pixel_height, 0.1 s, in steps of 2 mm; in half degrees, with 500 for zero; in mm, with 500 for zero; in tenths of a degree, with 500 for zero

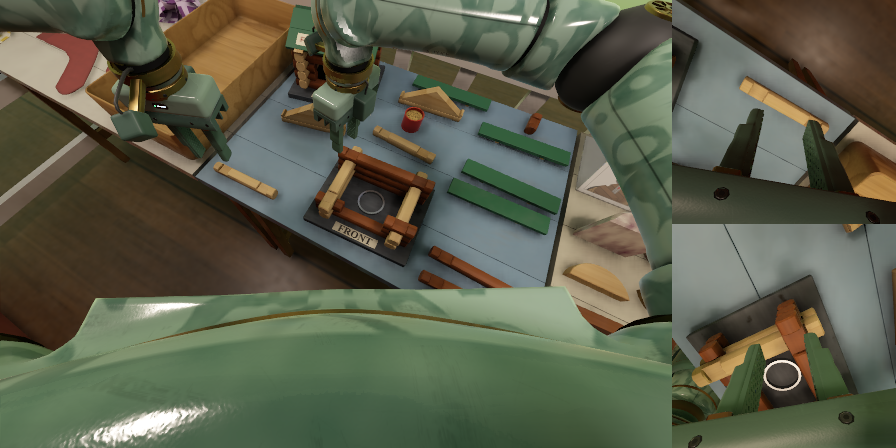R 18 356 330, 1 100 0, 63 0 77, 36. L -208 311 263, 0 100 0, -99 0 16, 37. Base. Camera 1325, 0 92 39, 100 0 0

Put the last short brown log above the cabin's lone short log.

R344138484 L210150507 B508490561
